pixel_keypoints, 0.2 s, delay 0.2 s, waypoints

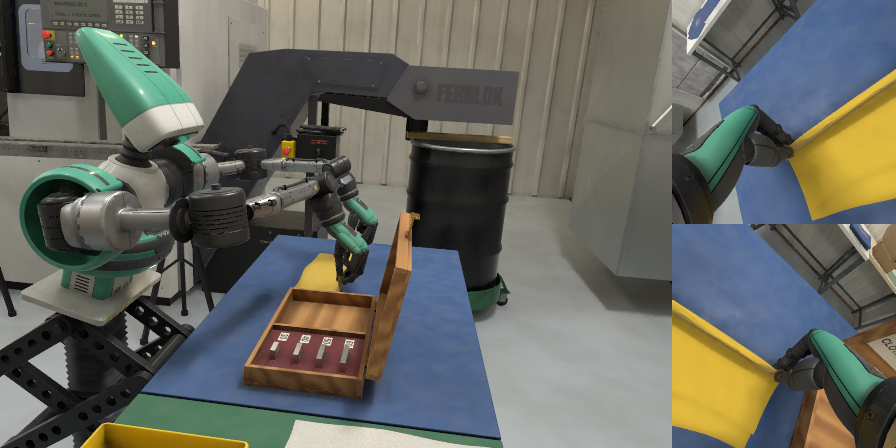R 19 122 1261, -23 93 28, 96 26 -7, 0, tips 14 38 126, 23 49 125, 6 50 126, -10 43 56, -22 42 51. L 54 64 1477, -22 93 30, -95 -27 14, 0, tips 14 -39 126, 24 -49 125, 5 -49 126, -10 -43 56, -22 -42 51. Base. Camera 1344, 5 -96 -27

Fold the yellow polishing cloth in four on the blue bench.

R527515500511586500519589500t503522492i497491496m499490494r500499501l500500500 L535480502520540502530544501t502479492i497509497m500508496r500500500l501501501 B500499500
